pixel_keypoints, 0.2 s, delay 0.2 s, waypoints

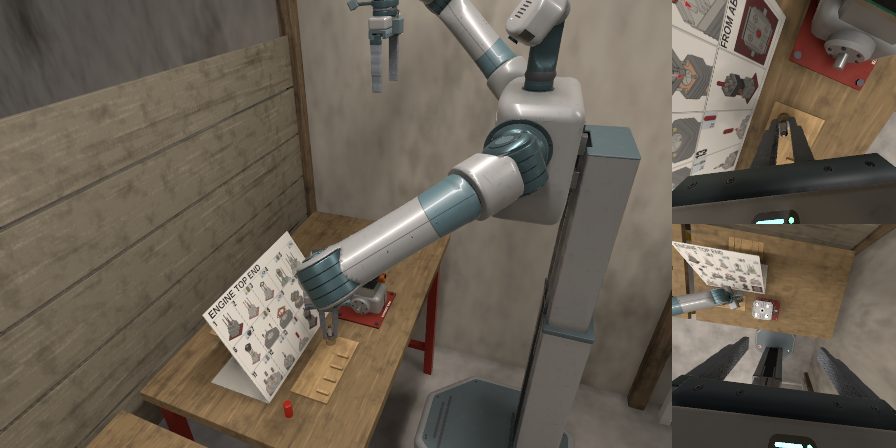R 136 -391 1193, 6 86 50, 40 -48 78, 128. L -18 326 1295, 6 86 50, 99 -10 6, 20. Base. Camera 977, -6 -86 -50

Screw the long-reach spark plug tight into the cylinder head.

R548217500539296500556278500 L489593478496640479489641480
